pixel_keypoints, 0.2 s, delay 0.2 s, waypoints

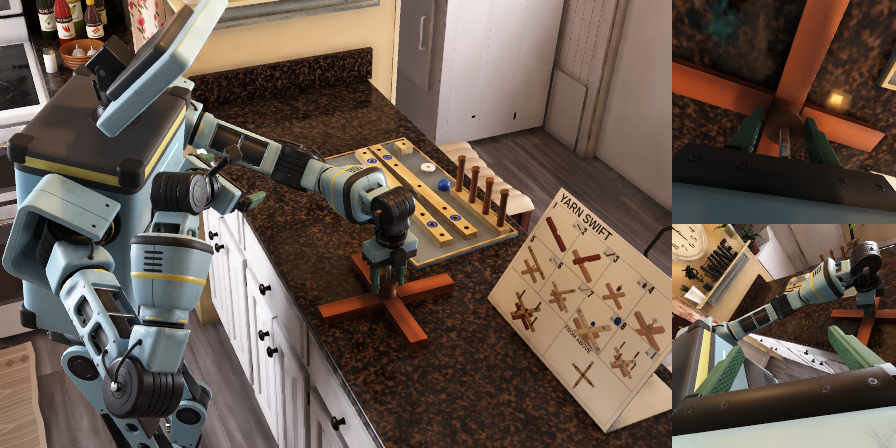R -188 -84 1497, 30 -17 94, 80 59 -15, 110. L 114 132 1812, -2 81 59, 88 -27 40, 53. Base. Camera 1209, 1 -82 -58

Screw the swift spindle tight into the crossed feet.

R368442500370399500425461500 L553523500557583496544590505 B500500500
